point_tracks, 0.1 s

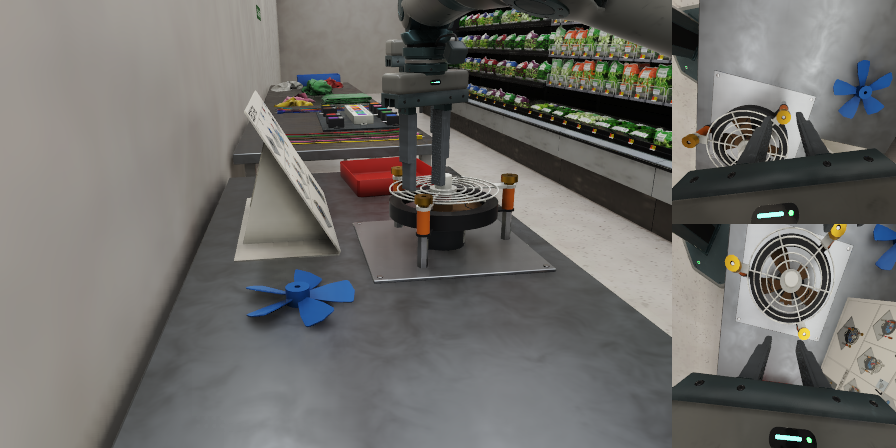R 166 -187 1069, 4 95 31, -98 9 -16, 45. L 140 -70 868, 3 95 32, -89 18 -43, 45. Camera 1189, -3 -95 -32
0: (420.6, 63.2, 1.032)
1: (435.9, 126.0, 1.075)
2: (403.9, 128.2, 1.064)
10: (424.3, 102.0, 0.830)
11: (405.9, 181.9, 0.854)
12: (439.5, 176.1, 0.882)

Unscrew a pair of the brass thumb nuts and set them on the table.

0: (404.9, 71.8, 1.025)
1: (420.3, 136.6, 1.049)
2: (388.5, 134.9, 1.078)
10: (424.2, 101.9, 0.830)
11: (405.9, 181.9, 0.854)
12: (439.4, 176.1, 0.882)
